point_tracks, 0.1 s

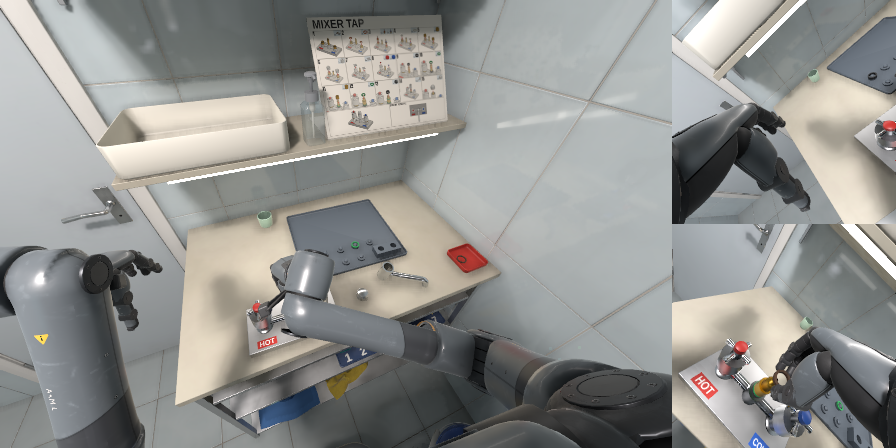R -119 166 601, -2 72 70, -55 -59 59, 20, tips 17 26 123, 25 62 125, 6 63 124, -13 42 57. L -368 131 461, 0 73 68, 26 65 -71, 96, tips 17 13 122, 29 -106 123, 6 -107 125, -18 -107 121. Base. Camera 682, 0 -73 -68
0: (280.5, 260.9, 0.517)
1: (290.5, 296.8, 0.589)
2: (283.4, 284.5, 0.612)
3: (0.017, 0.026, 0.123)
4: (0.025, 0.062, 0.125)
5: (0.006, 0.063, 0.124)
6: (-0.013, 0.042, 0.057)
10: (98.7, 250.6, 0.380)
11: (130.5, 321.1, 0.420)
12: (149.1, 268.2, 0.502)
13: (0.017, 0.013, 0.122)
14: (0.029, -0.106, 0.123)
15: (0.006, -0.107, 0.125)
16: (-0.018, -0.107, 0.121)
base: (0.000, 0.000, 0.000)

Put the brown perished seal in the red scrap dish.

0: (293.8, 255.6, 0.521)
1: (300.8, 289.8, 0.596)
2: (296.1, 282.0, 0.612)
3: (0.019, 0.044, 0.118)
4: (0.024, 0.052, 0.121)
5: (0.006, 0.056, 0.121)
10: (99.0, 250.7, 0.380)
11: (130.7, 321.2, 0.420)
12: (149.3, 268.3, 0.502)
